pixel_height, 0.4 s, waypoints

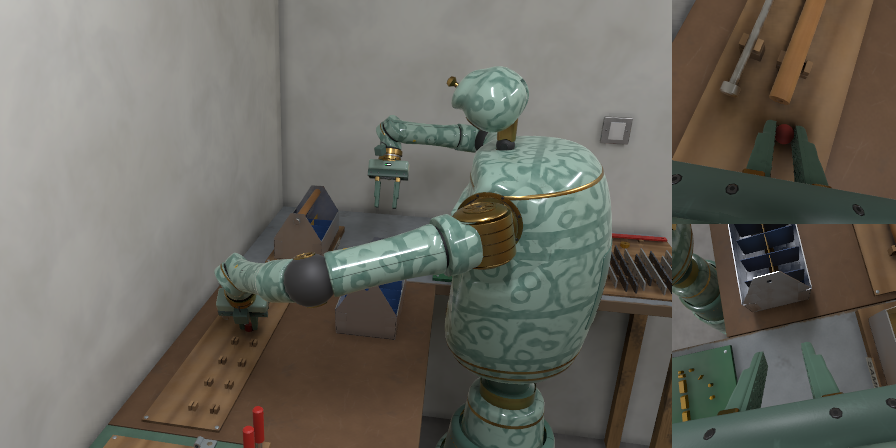R 146 595 1668, -9 88 -47, -98 1 20, 38. L -198 768 1302, 2 86 51, 100 0 -5, 19. Base. Camera 786, 0 37 93, 100 -1 0

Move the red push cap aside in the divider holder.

R385203191 L248323017500500500517 B500500500
